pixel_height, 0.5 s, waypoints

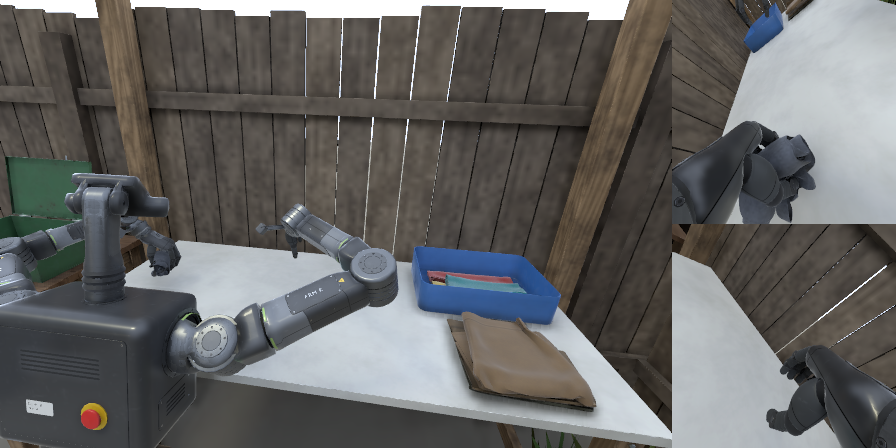R -128 449 957, 5 95 31, -25 -29 92, 54, tips 15 12 124, 21 81 125, 4 81 126, -12 82 121, -28 84 110. L -608 566 1005, -2 100 0, -98 -2 -19, 30, tips 15 -23 124, 21 -67 125, 4 -69 125, -13 -63 121, -27 -65 109. Base. Camera 641, 1 35 94, 100 -4 0

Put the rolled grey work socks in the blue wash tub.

R293247192500500500499t500499500i500501500m500501500r500500500l500500500 L173253123498472504499t500499500i500501499m500500500r500500500l500499500 B500500500
